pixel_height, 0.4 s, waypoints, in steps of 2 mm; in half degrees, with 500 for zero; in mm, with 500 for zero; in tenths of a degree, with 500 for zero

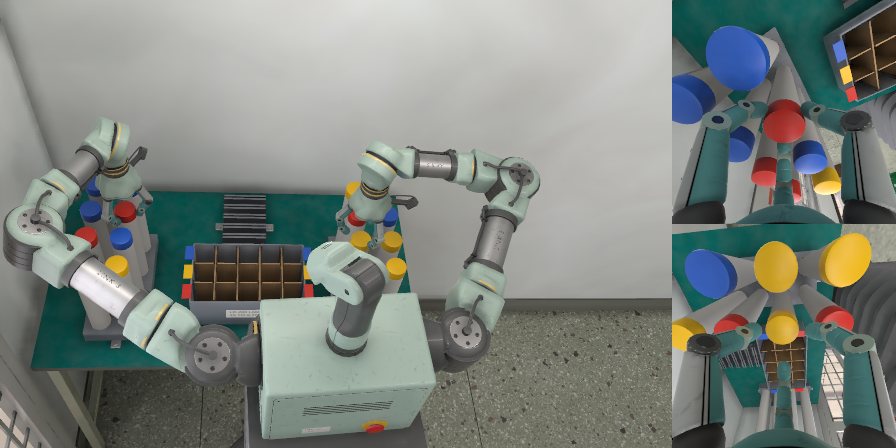R 207 1183 859, 0 100 0, -51 0 -86, 58, tips 0 -37 147, 32 18 147, -32 19 147. L -340 1227 899, 0 100 0, 100 0 8, 44, tips 0 30 147, 25 -15 147, -26 -15 147. Base. Camera 2264, 10 80 59, 99 -12 0

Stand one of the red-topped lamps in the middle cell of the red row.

R362230540500500500501t500500500i500500500m501500500 L123205528500500500483t500478490i473516485m528516485 B500500500
